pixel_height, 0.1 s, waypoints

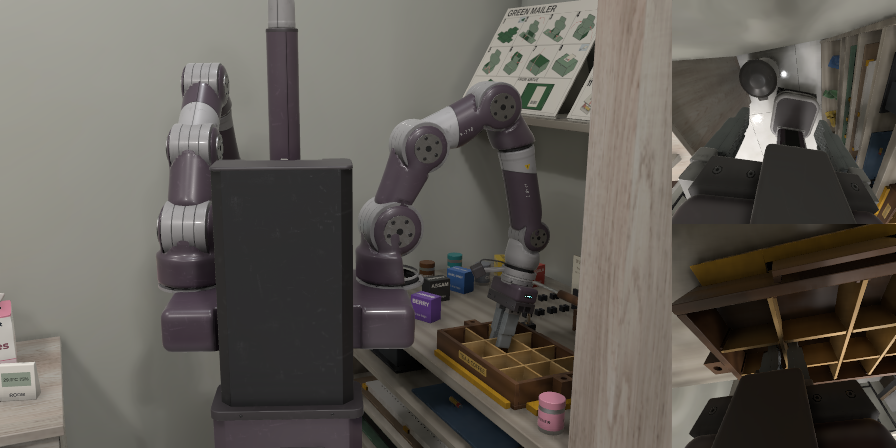R 329 562 1386, -24 97 -9, 36 0 -93, 14. L -260 472 1696, 0 100 0, 100 0 2, 94. Base. Camera 605, 0 22 97, 100 1 0

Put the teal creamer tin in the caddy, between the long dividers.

R499331060 L230258133500500500500 B500500500
